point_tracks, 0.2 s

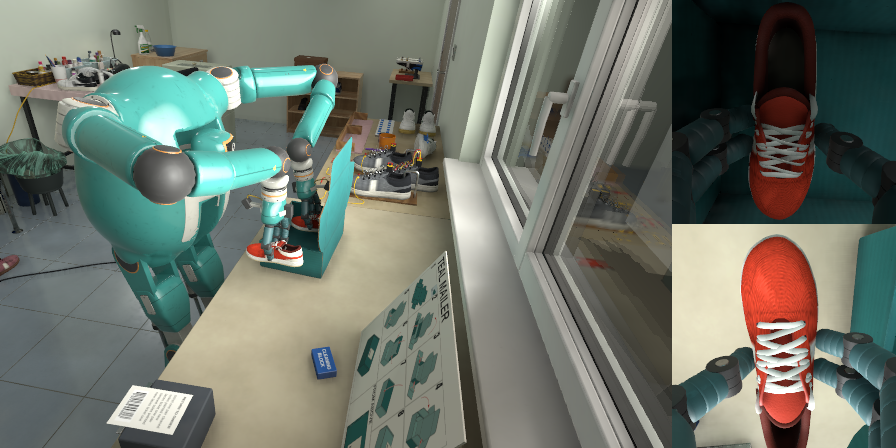R -156 64 1040, -7 87 49, 25 -46 85, 37, tips 0 -27 145, 12 28 146, -12 26 147. L -76 -11 1312, 14 88 46, -24 48 -85, 38, tips 0 28 145, 12 -25 147, -12 -29 146. Base. Camera 1476, 6 -87 -49
0: (273.2, 206.2, 0.981)
1: (269.2, 254.2, 1.016)
2: (277.7, 242.5, 1.064)
3: (0.000, -0.027, 0.145)
4: (0.012, 0.028, 0.146)
5: (-0.012, 0.026, 0.147)
10: (304.8, 184.9, 1.257)
11: (308.6, 223.9, 1.287)
12: (313.8, 215.3, 1.336)
13: (0.000, 0.028, 0.145)
14: (0.012, -0.025, 0.147)
15: (-0.012, -0.029, 0.146)
base: (0.000, 0.000, 0.000)

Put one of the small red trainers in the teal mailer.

0: (273.1, 205.9, 0.981)
1: (270.3, 252.4, 1.021)
2: (276.6, 243.7, 1.058)
3: (0.000, -0.015, 0.141)
4: (0.012, 0.019, 0.145)
5: (-0.012, 0.015, 0.144)
10: (304.4, 194.3, 1.273)
11: (309.0, 231.4, 1.309)
12: (312.8, 224.9, 1.346)
13: (0.000, 0.015, 0.142)
14: (0.012, -0.016, 0.145)
15: (-0.012, -0.019, 0.144)
